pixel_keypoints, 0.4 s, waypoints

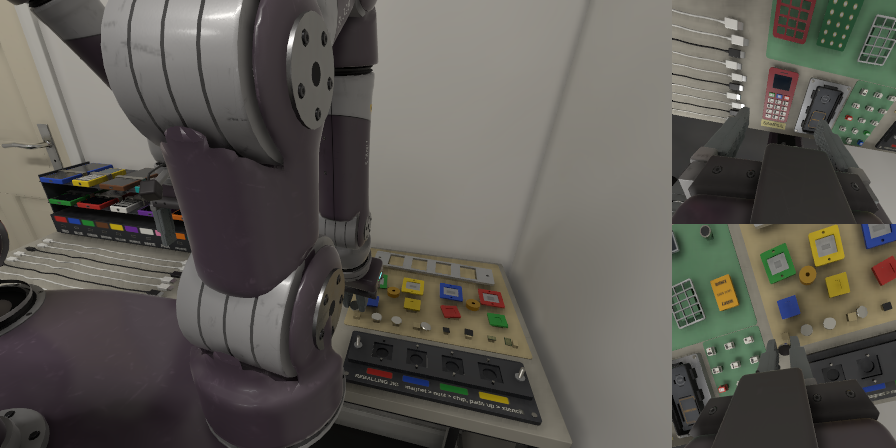R 36 141 589, 12 64 76, 93 18 -31, 19. L -272 31 605, -1 90 43, 98 10 -19, 94. Base. Camera 438, 1 -90 -44

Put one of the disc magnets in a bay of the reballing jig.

R513549488511600488528606491 L345433499384528500331518500 B500500500
